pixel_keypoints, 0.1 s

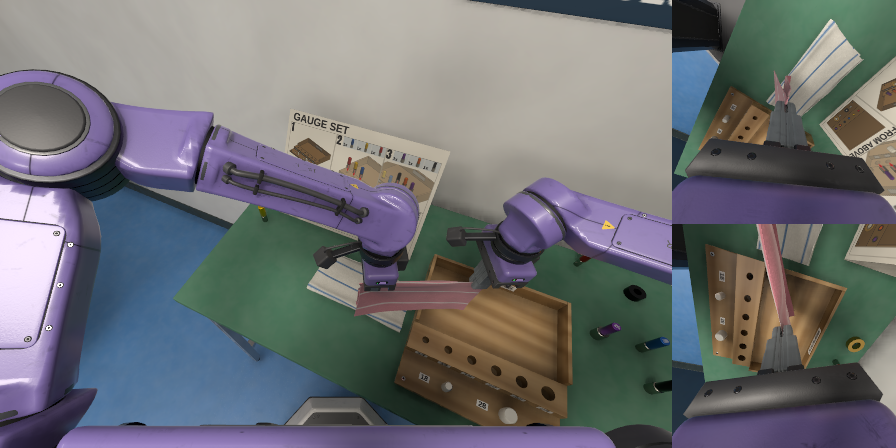R 274 108 557, 0 59 81, -2 -81 59, 2. L 68 112 555, 0 58 81, -3 -81 58, 3. Base. Head 0 54. Camera 711, 0 -59 -81

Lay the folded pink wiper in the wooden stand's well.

R672534500644590503640577497 L542538500534580497535593503 B500500498
